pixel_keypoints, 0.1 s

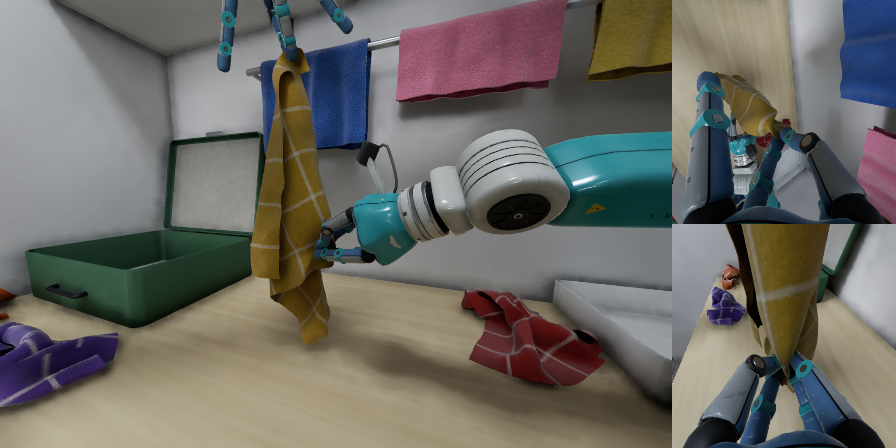R -15 33 331, -75 32 57, 63 58 51, 0, tips 0 -3 123, 7 0 128, 0 9 126, -5 0 127. L -61 -229 310, 23 74 64, -34 -55 76, 0, tips 0 3 124, 85 0 118, 0 -7 127, -83 0 119. Base. Head 4 8. Camera 1058, 0 -99 -14

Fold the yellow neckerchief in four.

R586486475496525479505537480t500528476i453500457m500459459r546500456 L408087500t500470475i500500500m500545457r499500498
